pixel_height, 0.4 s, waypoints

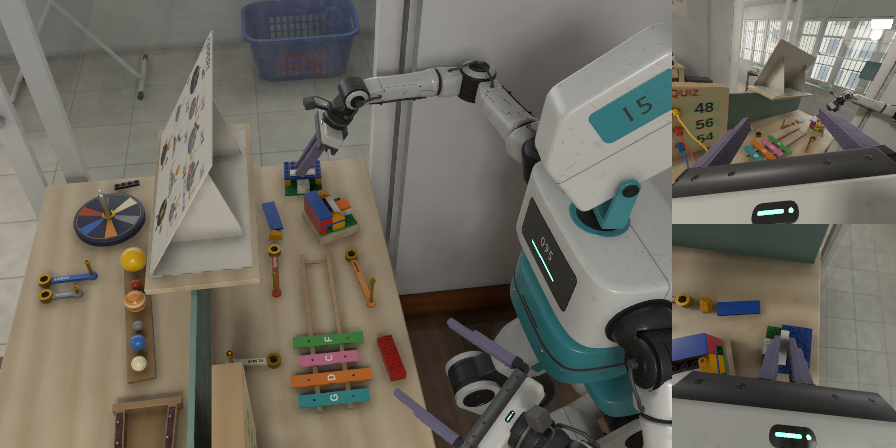R -90 1108 1250, -50 86 -4, -8 0 100, 15. L 145 896 555, -71 7 70, 63 -38 68, 128. Base. Camera 1165, 0 72 69, 100 0 0

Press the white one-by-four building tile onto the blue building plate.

R300169051500500500485 B500500500
